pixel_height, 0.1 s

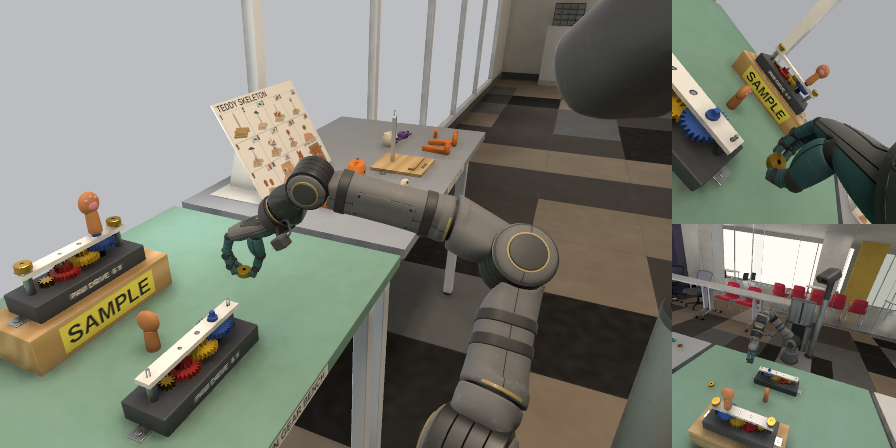R -158 435 708, -9 99 9, -93 -12 34, 18, tips 13 24 104, 21 54 105, 5 55 105. Base. Camera 548, 0 44 90, 100 0 0

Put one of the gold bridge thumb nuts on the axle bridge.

R229276122494507496485t502521493i498490497m499491497
